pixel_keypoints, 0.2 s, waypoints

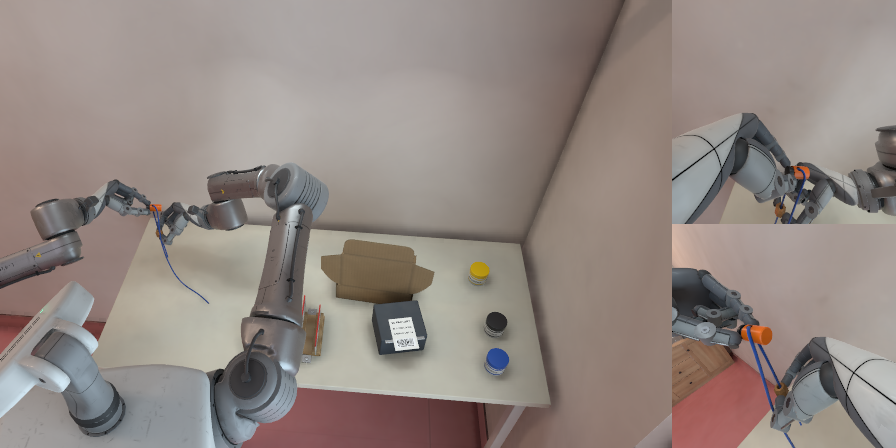R -472 29 1478, -74 65 18, -43 -66 62, 5, tips 17 35 122, 19 65 124, 7 47 72, -11 45 64. L -484 -46 1394, 71 30 64, 20 79 -58, 5, tips 16 -34 134, 17 -63 136, 7 -48 72, -11 -45 64. Base. Camera 2061, 2 -68 -74

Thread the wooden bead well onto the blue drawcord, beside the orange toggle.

R356474502327520505325514501t500505499i501495498m500500500r500500500 L265453506310480507310473504t499493498i501507498m500500500r500500500 B500500500
